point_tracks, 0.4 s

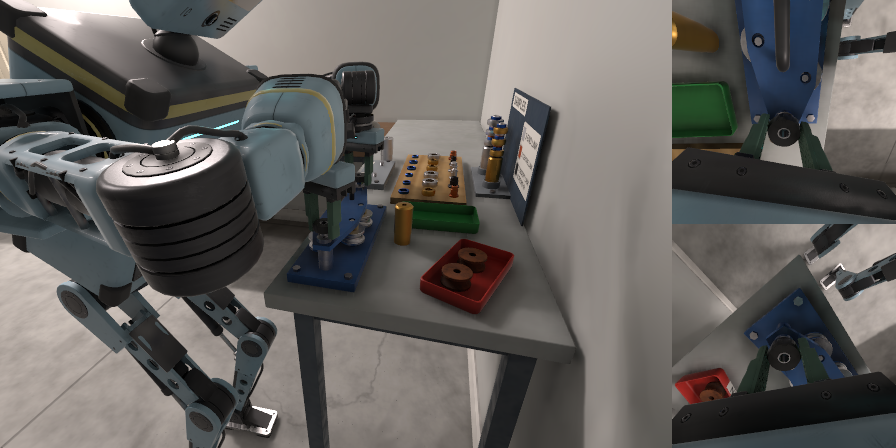R -22 6 596, 4 89 46, -75 -28 60, 38. L 57 -112 826, 4 89 45, -86 -20 47, 38. Base. Camera 374, -4 -89 -45
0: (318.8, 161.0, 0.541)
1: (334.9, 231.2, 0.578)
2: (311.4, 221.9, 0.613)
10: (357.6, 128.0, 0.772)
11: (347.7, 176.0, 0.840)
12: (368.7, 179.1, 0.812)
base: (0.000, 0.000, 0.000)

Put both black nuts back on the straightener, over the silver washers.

0: (318.6, 162.3, 0.542)
1: (332.0, 231.8, 0.582)
2: (314.0, 223.5, 0.613)
10: (357.6, 128.9, 0.774)
11: (349.9, 176.8, 0.840)
12: (366.5, 179.9, 0.814)
